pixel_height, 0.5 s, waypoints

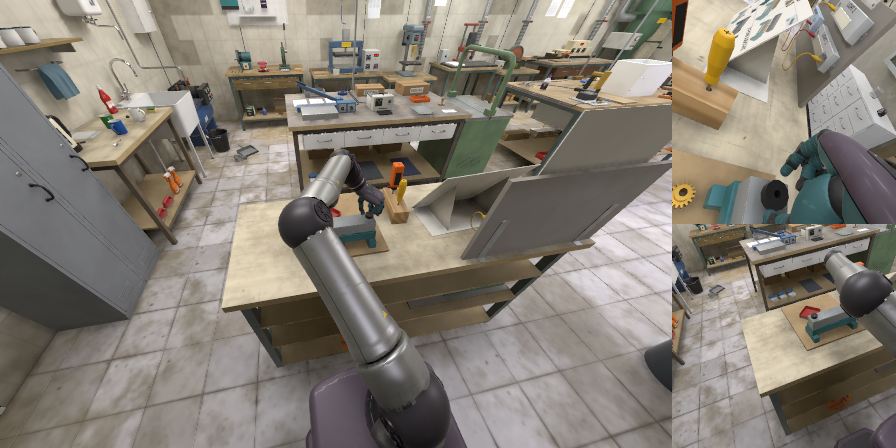R 130 549 634, -1 100 1, 99 1 -13, 25, tips 15 20 124, 15 75 125, 6 44 74, -10 40 66, -22 39 59. Base. Camera 708, 0 69 72, 100 0 0

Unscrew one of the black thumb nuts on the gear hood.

R369213152499564499492t500505500i500493500m500500500r500500500l500500500 B500500500
